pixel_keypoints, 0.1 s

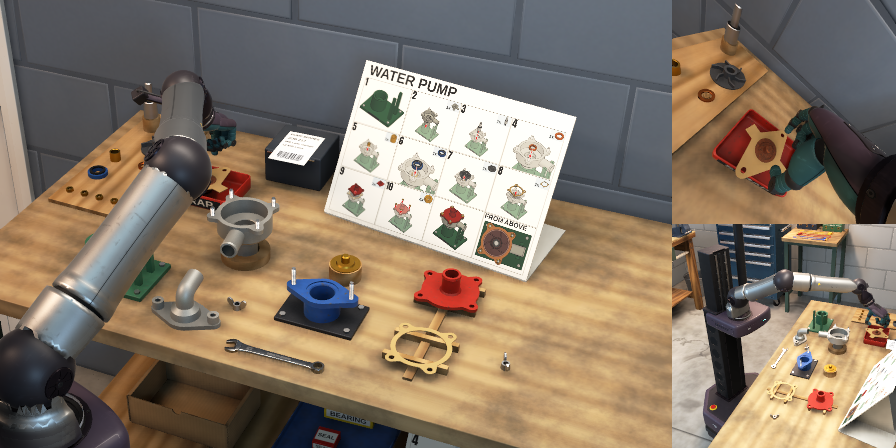R -250 -122 2168, -2 83 56, 31 -53 79, 38, tips 16 11 115, 15 85 120, 6 43 74, -10 41 66, -21 39 59. Base. Camera 1187, 2 -83 -56

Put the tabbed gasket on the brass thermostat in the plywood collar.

R371326497369415501380400495t501512491i501490487m500500500r500500499l500500500 B500500500
